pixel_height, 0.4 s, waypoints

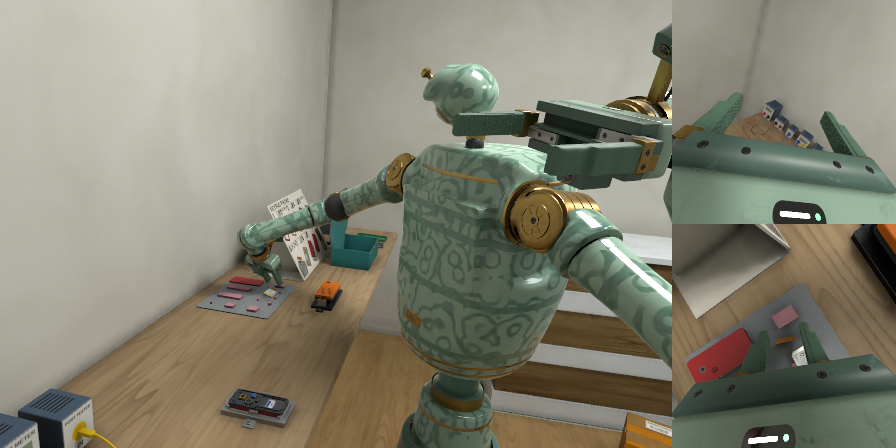R -176 573 1448, 30 85 43, 83 -1 -55, 42. L 144 14 380, -94 7 -33, -34 -16 93, 110. Base. Camera 608, 2 24 97, 100 -6 0

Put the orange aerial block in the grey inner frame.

R271283022500499500500 L508139594 B500500500
